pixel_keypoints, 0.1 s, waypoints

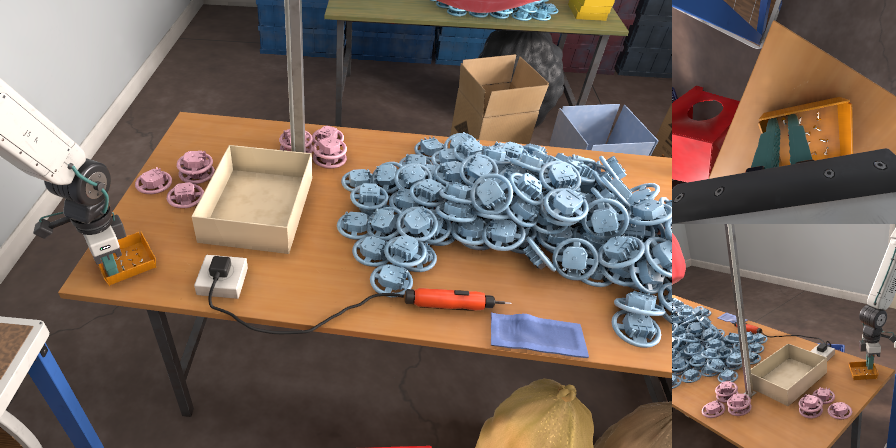R -443 88 1109, -2 74 67, -53 -58 62, 12. Camera 840, 1 -74 -67

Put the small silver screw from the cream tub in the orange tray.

R259498499
